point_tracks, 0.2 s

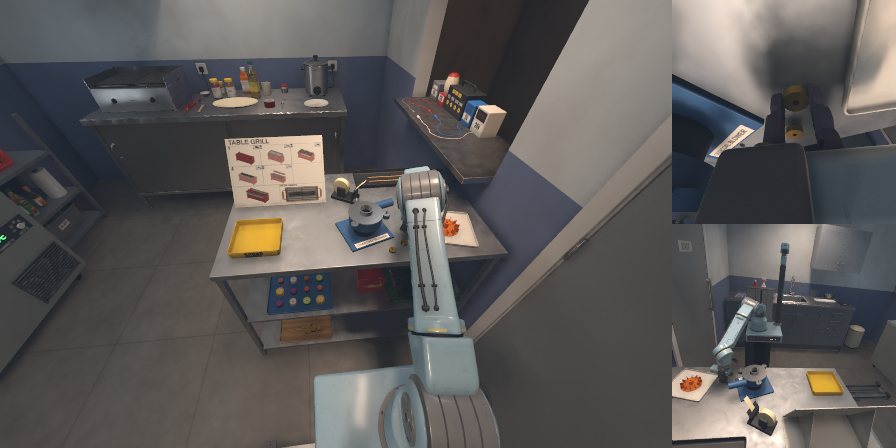R 283 16 984, 0 71 70, 98 14 -15, 24. Base. Head -6 44. Camera 1582, 0 -72 -70
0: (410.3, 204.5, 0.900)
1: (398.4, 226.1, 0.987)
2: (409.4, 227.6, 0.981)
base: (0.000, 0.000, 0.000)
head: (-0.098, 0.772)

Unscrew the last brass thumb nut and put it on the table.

0: (410.1, 205.5, 0.904)
1: (399.0, 227.0, 0.991)
2: (408.5, 228.3, 0.985)
